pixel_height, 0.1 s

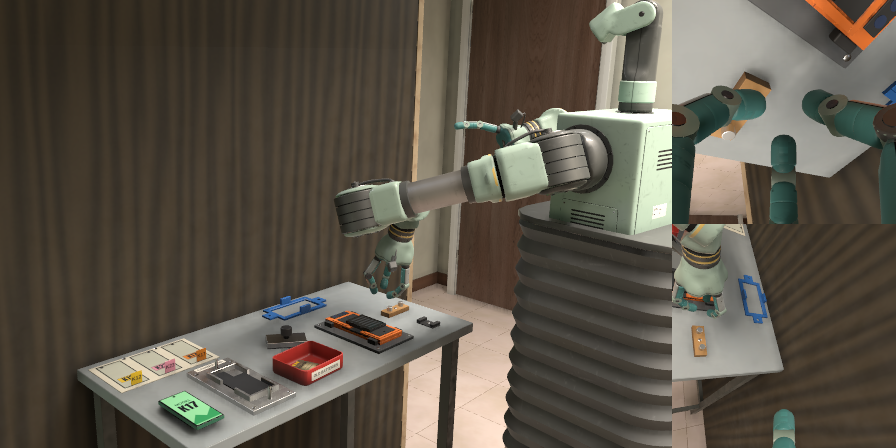R 343 258 1724, -92 32 -22, -27 -13 95, 142, tips 0 -82 147, 71 41 147, -71 41 147. L 122 569 1602, -22 95 22, -91 -12 -39, 28, tips 0 22 146, 19 -11 146, -19 -11 145. Camera 648, 0 25 97, 100 -1 0

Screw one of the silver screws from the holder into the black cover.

R471155390500500500500 L388292059486448472486t500496499i495503499m505503499
